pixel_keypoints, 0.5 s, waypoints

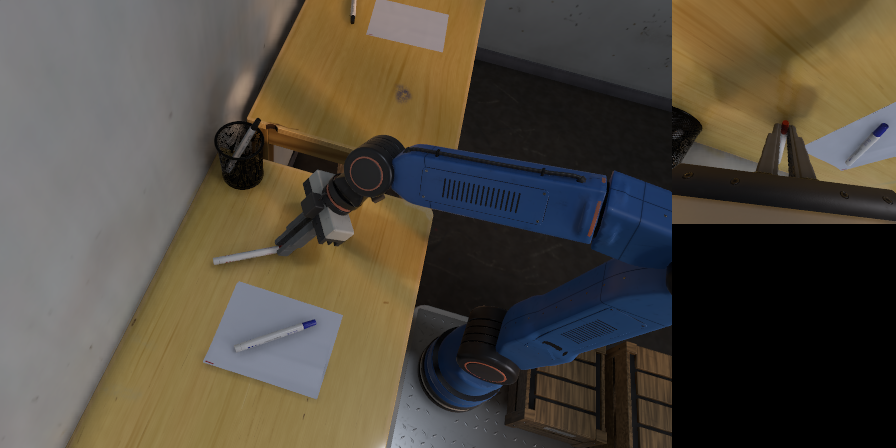R -102 43 960, -62 51 60, 25 85 -46, 12. Camera 891, 10 -49 -86

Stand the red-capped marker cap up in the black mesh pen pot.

R481445445441487446443501453
